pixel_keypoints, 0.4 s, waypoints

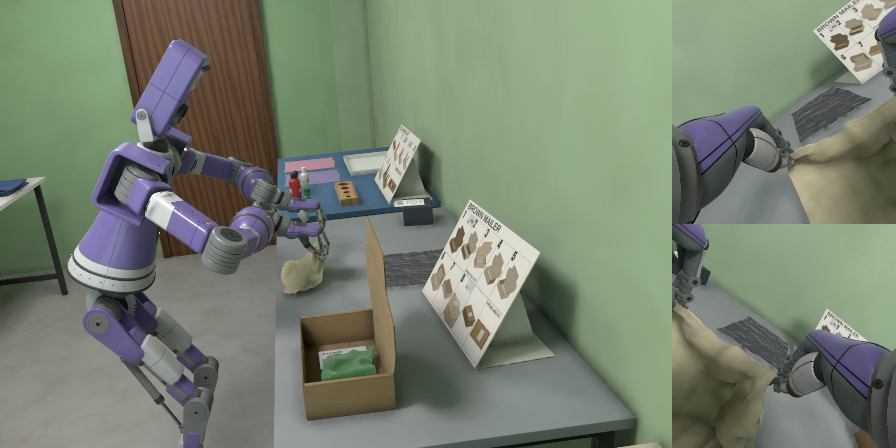R -44 92 1801, 43 84 32, 90 -43 -7, 0, tips 16 40 125, 23 51 126, 8 49 126, -13 47 122. L -55 21 1977, 43 85 32, -90 43 6, 0, tips 18 -41 125, 23 -52 126, 8 -48 126, -12 -47 122. Base. Camera 779, -9 -94 -33

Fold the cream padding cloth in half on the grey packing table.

R476503504493553504498549504t503534483i496480491m497489494r500500500 L476472506491519506496515505t501466483i496520491m497509495r500499500 B500500500
